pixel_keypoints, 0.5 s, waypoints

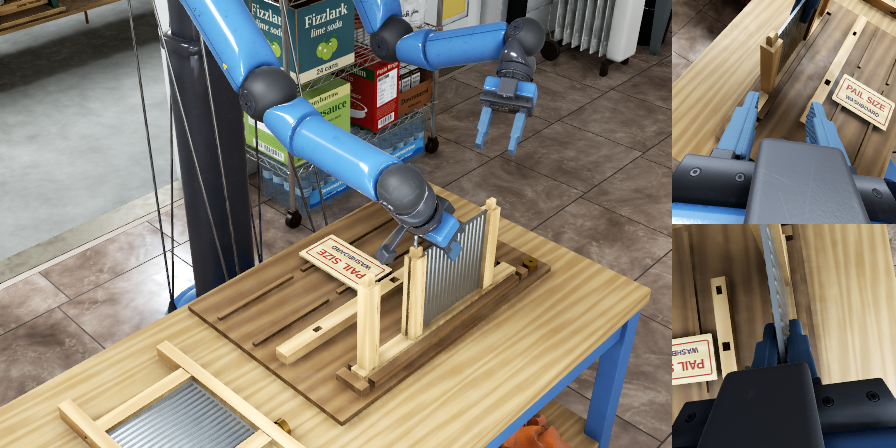R 194 42 1502, 42 43 80, 71 39 -59, 12. L 296 -148 1620, -29 93 -23, -92 -21 32, 50. Base. Camera 1055, -1 -83 -56

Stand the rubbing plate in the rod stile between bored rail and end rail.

R587492501606533499615540503 L674293500 B500500500
